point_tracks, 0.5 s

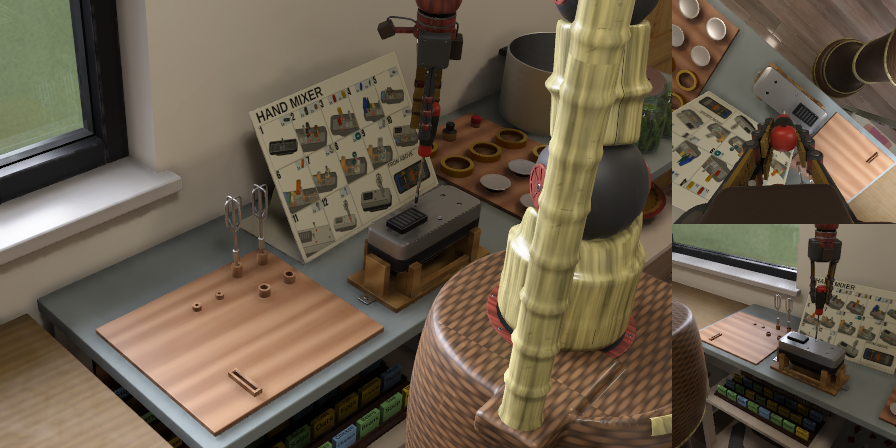R 154 -175 1633, -5 83 55, -7 55 -83, 30. Base. Camera 1038, 5 -84 -55
0: (430.7, 58.1, 1.566)
1: (423.4, 115.7, 1.653)
2: (423.7, 129.0, 1.612)
base: (0.000, 0.000, 0.000)

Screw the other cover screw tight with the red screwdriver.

0: (430.9, 54.5, 1.564)
1: (421.7, 116.4, 1.638)
2: (425.7, 122.0, 1.621)
